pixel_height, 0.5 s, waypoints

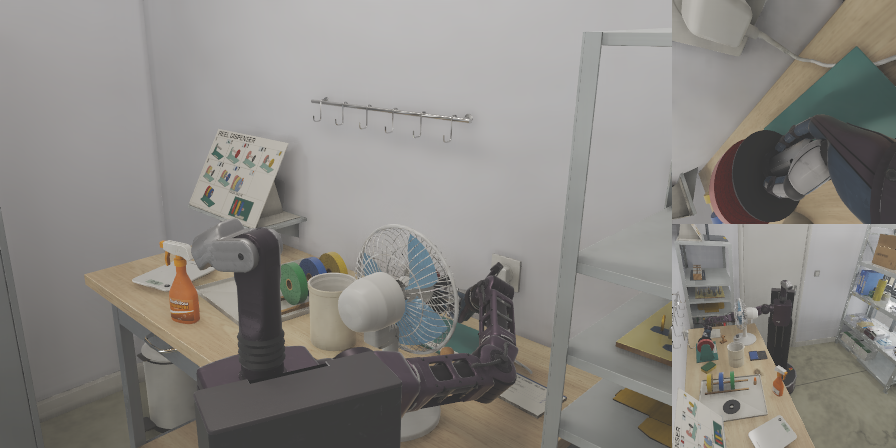R 266 670 1463, -68 1 73, 32 90 29, 32, tips 13 14 104, 20 58 105, 6 59 105, -9 36 47, -18 35 43. Base. Camera 783, 0 31 95, 100 1 0

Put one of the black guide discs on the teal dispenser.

R443296113500500500513t500491500i500510500m500510500r500500501l500500500 B500500500
